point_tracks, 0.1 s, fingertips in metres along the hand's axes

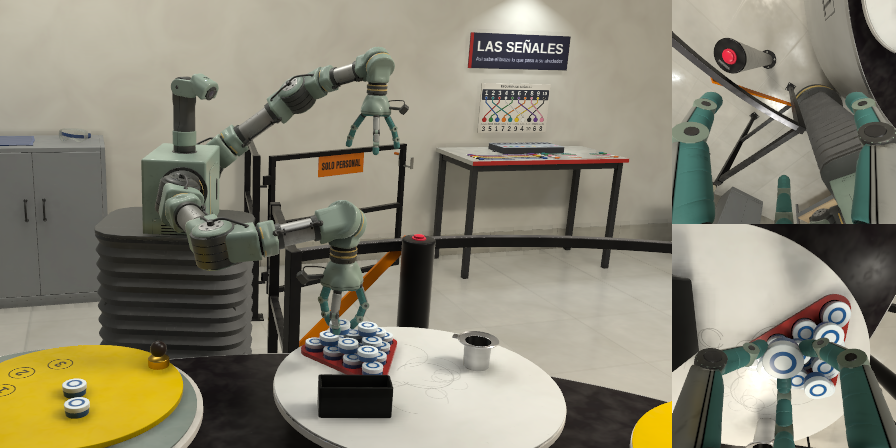R 9 222 1658, -4 96 26, 24 -24 94, 40, tips 0 -29 146, 24 14 146, -24 14 146. L 111 -230 2186, -4 96 26, 2 26 -97, 142, tips 0 82 147, 71 -41 147, -71 -41 147. Base. Camera 837, 4 -97 -26
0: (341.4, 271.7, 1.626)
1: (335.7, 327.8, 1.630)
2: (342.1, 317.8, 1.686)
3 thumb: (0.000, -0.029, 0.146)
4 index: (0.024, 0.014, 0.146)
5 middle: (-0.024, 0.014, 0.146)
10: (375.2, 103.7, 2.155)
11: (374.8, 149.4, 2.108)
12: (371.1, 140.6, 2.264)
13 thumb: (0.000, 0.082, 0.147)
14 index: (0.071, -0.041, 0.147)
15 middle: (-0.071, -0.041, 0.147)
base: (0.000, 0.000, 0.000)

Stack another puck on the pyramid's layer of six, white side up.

0: (359.8, 270.4, 1.645)
1: (355.1, 324.7, 1.654)
2: (359.4, 317.3, 1.697)
3 thumb: (0.000, -0.019, 0.143)
4 index: (0.012, 0.007, 0.141)
5 middle: (-0.012, 0.008, 0.141)
10: (375.1, 103.7, 2.155)
11: (374.8, 149.4, 2.108)
12: (371.0, 140.6, 2.264)
